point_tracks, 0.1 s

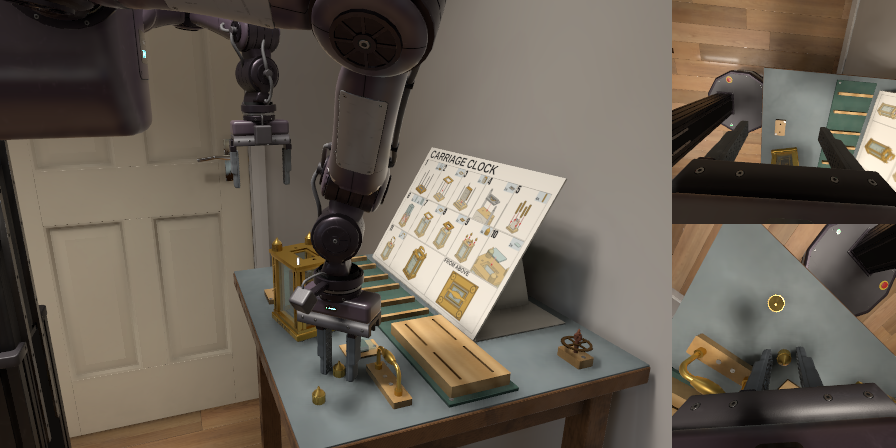R 4 211 699, 0 96 28, -90 -12 42, 31. L -153 -91 984, 0 96 28, 95 -9 31, 91. Base. Camera 411, 0 -96 -28
0: (337.7, 291.5, 0.665)
1: (353.8, 371.1, 0.688)
2: (322.6, 362.5, 0.710)
10: (258.3, 119.6, 0.951)
11: (287.4, 177.3, 1.002)
12: (233.7, 180.7, 0.967)
base: (0.000, 0.000, 0.000)

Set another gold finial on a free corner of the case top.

0: (337.4, 292.6, 0.665)
1: (344.7, 369.6, 0.694)
2: (330.9, 365.8, 0.704)
10: (258.4, 119.6, 0.951)
11: (287.5, 177.2, 1.002)
12: (233.8, 180.7, 0.967)
